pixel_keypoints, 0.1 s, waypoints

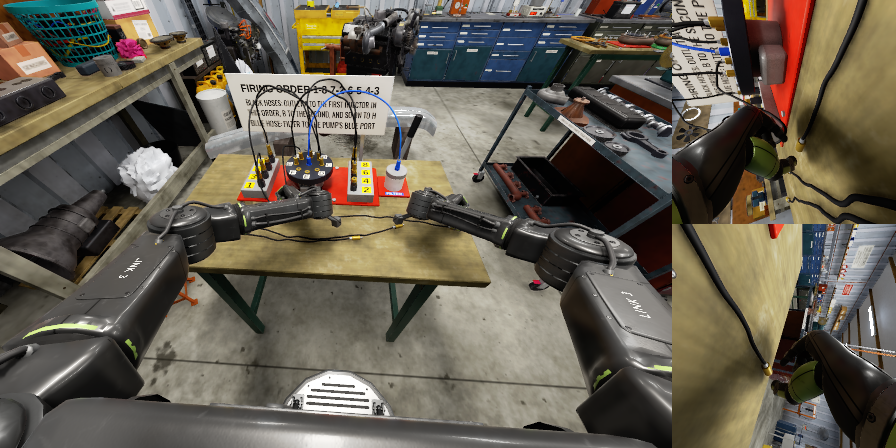R 387 -4 709, 73 60 33, 33 -74 59, 14, tips 15 26 124, 15 68 126, 6 43 74, -10 40 66, -21 39 59. L -184 -42 742, -77 42 49, 2 78 -63, 14, tips 15 -27 124, 15 -68 125, 6 -43 74, -10 -40 66, -21 -39 59. Base. Head 3 49. Camera 570, 0 -65 -76

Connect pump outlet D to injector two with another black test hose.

R597468516618506522618497514t500500500i500500500m500500500l499500500 L470458516445488520445480511t500499500i500500500m500499500r500500500l500500499 B500500500 E499500
